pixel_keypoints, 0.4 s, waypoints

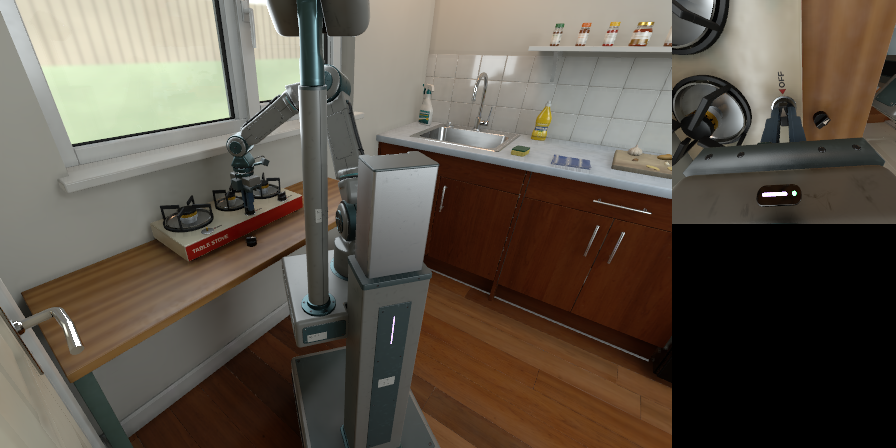R -313 -65 1165, 0 87 49, 77 31 -55, 11. Base. Camera 605, 0 -88 -48

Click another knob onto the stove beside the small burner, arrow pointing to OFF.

R408424499409469501416473495 B500500500
